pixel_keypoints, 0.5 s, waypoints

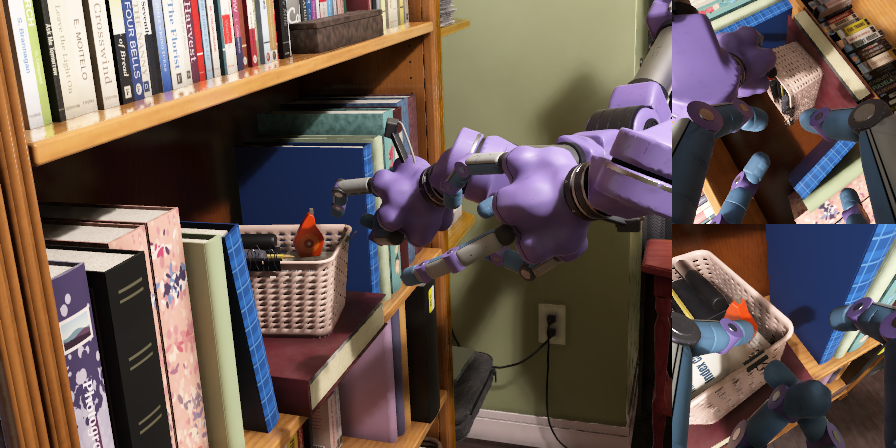R 50 3 1355, -49 29 82, 82 47 32, 21, tips 0 -52 179, 70 0 179, 0 -11 158, 26 0 117. L 163 0 1041, -50 17 85, 54 83 15, 50, tips 0 35 179, 35 0 179, 0 -35 179, -110 0 179. Camera 1426, -7 -96 -28

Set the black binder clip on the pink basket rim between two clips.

R573512510517516508532538508t500500500i499500500m500500500r500500496 L704470500648533500620465500t500500500i500500500m500500500r500500500
